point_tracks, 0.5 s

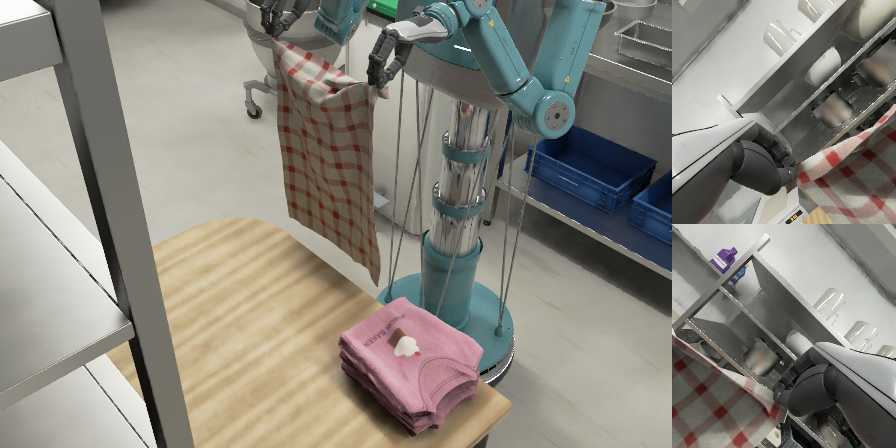R -117 -381 1362, -42 88 21, -60 -11 -79, 0, tips 15 47 122, 20 54 124, 4 55 124. L 76 -247 1195, -43 88 21, 60 11 79, 0, tips 16 -42 123, 22 -57 125, 4 -56 124. Base. Camera 1848, 0 -78 -62
0: (301.0, -28.1, 1.337)
1: (279.2, 31.7, 1.370)
2: (272.4, 28.4, 1.354)
3: (0.015, 0.047, 0.122)
4: (0.020, 0.054, 0.124)
5: (0.004, 0.055, 0.124)
10: (410.5, 15.2, 1.170)
11: (382.2, 81.9, 1.203)
12: (375.8, 78.7, 1.187)
13: (0.016, -0.042, 0.123)
14: (0.022, -0.057, 0.125)
15: (0.004, -0.056, 0.124)
base: (0.000, 0.000, 0.000)

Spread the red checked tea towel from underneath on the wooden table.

0: (282.1, -23.8, 1.313)
1: (259.8, 36.8, 1.345)
2: (252.7, 33.3, 1.329)
3: (0.018, 0.064, 0.113)
4: (0.020, 0.039, 0.118)
5: (0.005, 0.048, 0.121)
10: (392.6, 21.0, 1.144)
11: (363.7, 88.9, 1.176)
12: (356.9, 85.6, 1.160)
13: (0.018, -0.064, 0.112)
14: (0.020, -0.042, 0.118)
15: (0.004, -0.049, 0.121)
